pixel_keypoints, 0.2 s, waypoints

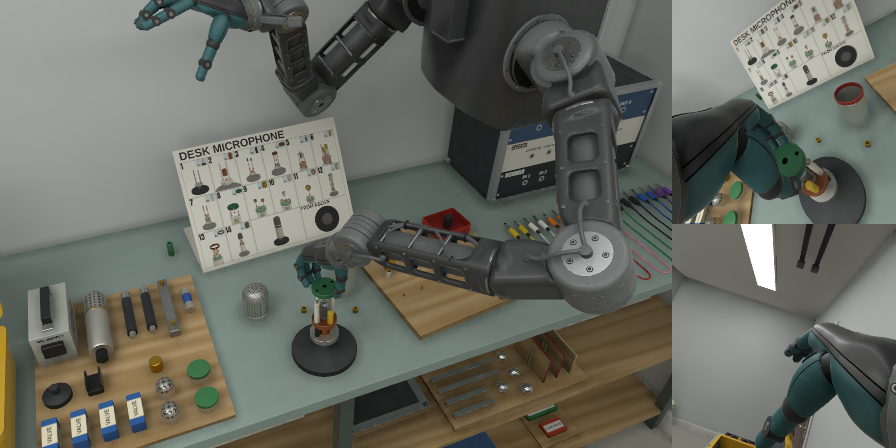R -258 -280 959, -58 80 -12, -57 -51 -64, 96, tips 15 -12 123, 21 106 124, 4 106 125, -13 107 122. L -18 118 1162, -2 78 62, 65 48 -59, 46, tips 16 -19 124, 21 -80 125, 4 -81 125, -12 -76 122. Base. Camera 1009, 2 -78 -62

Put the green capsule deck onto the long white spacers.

Rt500500500 L490519501499601505481580497t501487498i500509499m500503499r500499500 B500500500
